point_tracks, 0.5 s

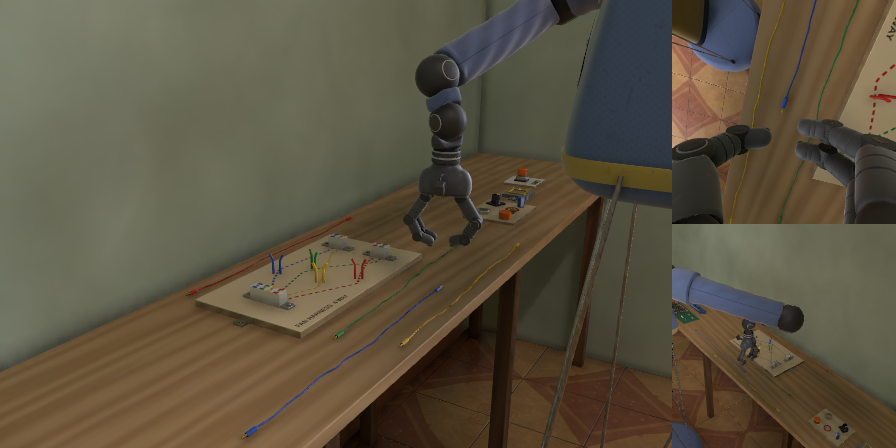R 228 42 1505, 0 95 30, -94 -10 33, 28, tips 0 -26 158, 15 25 160, -15 25 160. Base. Camera 604, 0 -95 -31
0: (443.5, 188.4, 1.469)
1: (452.1, 243.7, 1.497)
2: (429.9, 241.1, 1.513)
3: (0.000, -0.026, 0.158)
4: (0.015, 0.025, 0.160)
5: (-0.015, 0.025, 0.160)
base: (0.000, 0.000, 0.000)

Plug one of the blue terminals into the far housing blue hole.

0: (437.9, 219.9, 1.465)
1: (446.5, 274.8, 1.493)
2: (424.4, 271.9, 1.509)
base: (0.000, 0.000, -0.001)
